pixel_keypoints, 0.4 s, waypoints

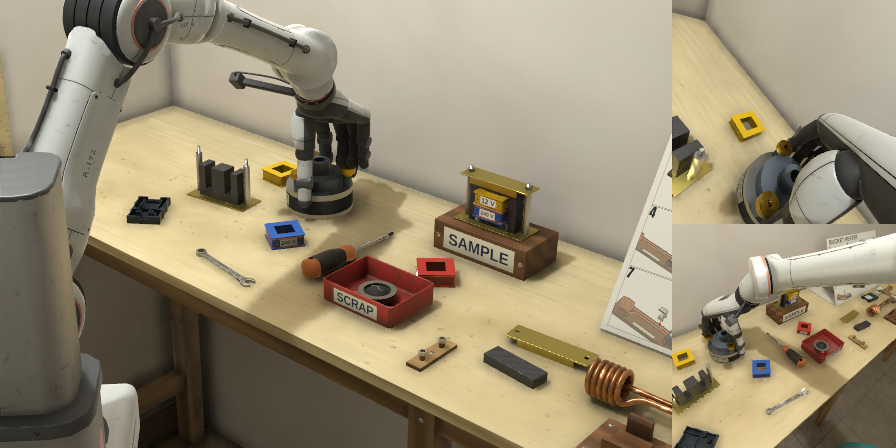R -28 -75 1885, 0 90 44, 32 -41 85, 103, tips 24 3 180, 31 128 178, 5 127 178, -17 124 172, -39 126 155. Base. Camera 799, 1 -90 -43

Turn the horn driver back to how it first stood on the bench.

R486322495482438504491409487t499537498i498473498m501487499r500498500l500498500 B500500500
